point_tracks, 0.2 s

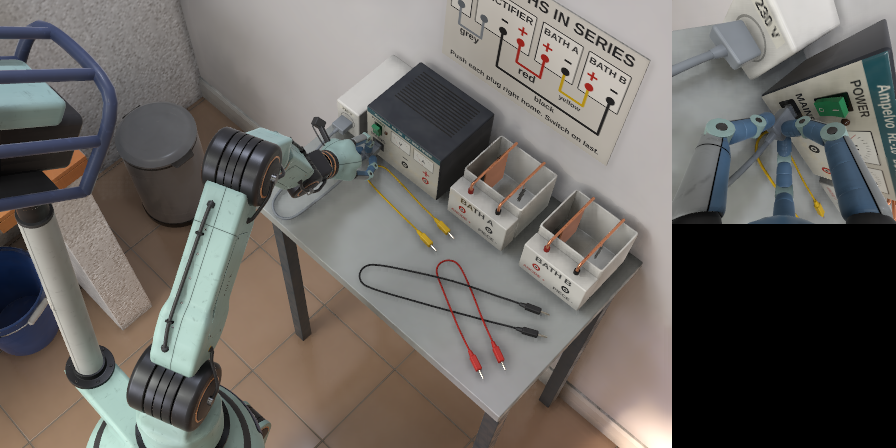R 69 -158 1825, 57 -24 79, 82 12 -56, 14, tips 0 -20 145, 4 3 139, -16 10 145. Base. Camera 2391, -4 -51 -86
0: (335.1, 160.3, 1.731)
1: (360.0, 149.9, 1.834)
2: (373.0, 151.0, 1.816)
3: (0.000, -0.020, 0.145)
4: (0.004, 0.003, 0.139)
5: (-0.016, 0.010, 0.145)
base: (0.000, 0.000, 0.000)

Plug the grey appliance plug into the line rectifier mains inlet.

0: (337.4, 158.6, 1.735)
1: (364.9, 148.0, 1.834)
2: (372.6, 148.6, 1.823)
3: (0.000, 0.007, 0.128)
4: (-0.010, -0.006, 0.129)
5: (0.011, -0.013, 0.120)
